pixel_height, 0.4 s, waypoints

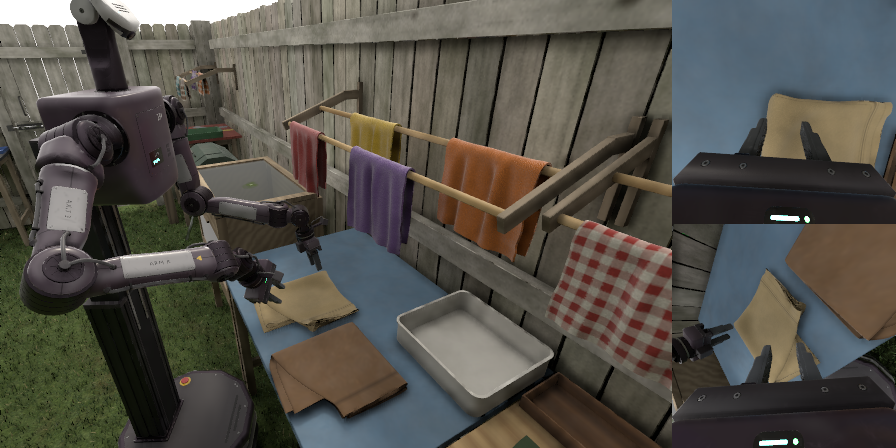R -173 632 832, 37 79 48, -15 57 -81, 33. L -84 728 1136, 25 97 -2, 47 -14 -87, 46. Base. Camera 811, 0 44 90, 100 1 0

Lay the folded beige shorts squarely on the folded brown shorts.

R272288157479482495505 L315263084500501499503 B500500500
